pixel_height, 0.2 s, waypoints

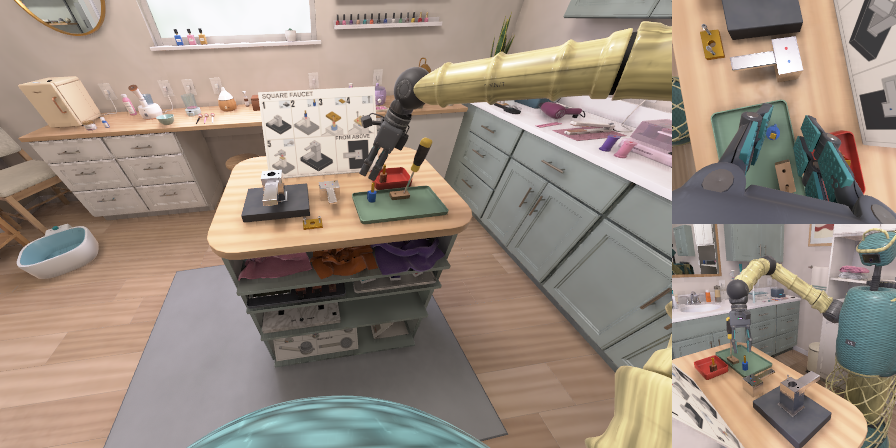R 98 347 654, -34 93 12, 34 0 94, 40. Base. Camera 462, -2 65 76, 100 2 0

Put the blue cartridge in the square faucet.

R371169113499485499500 B500500500
